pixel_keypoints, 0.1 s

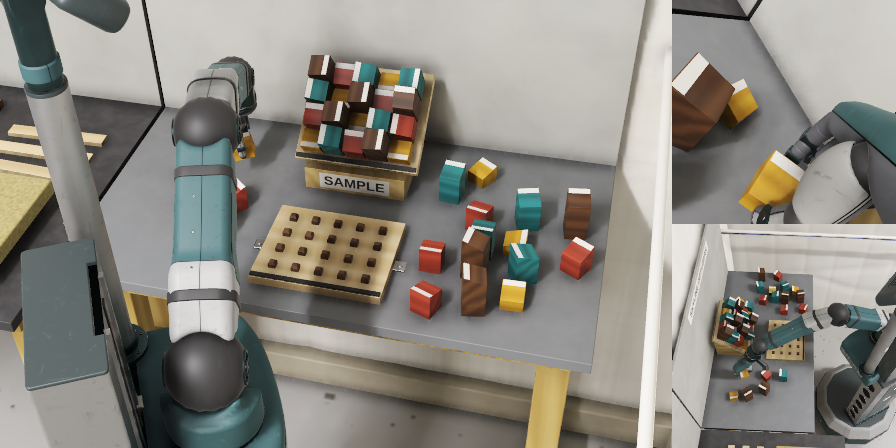R -186 -157 1998, 10 80 59, -8 -58 81, 21, tips 15 22 124, 15 71 125, 6 44 64. Base. Camera 1270, -4 -75 -66

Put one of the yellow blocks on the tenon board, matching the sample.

R385288487407374484404368479t501515496i502485497m500500500
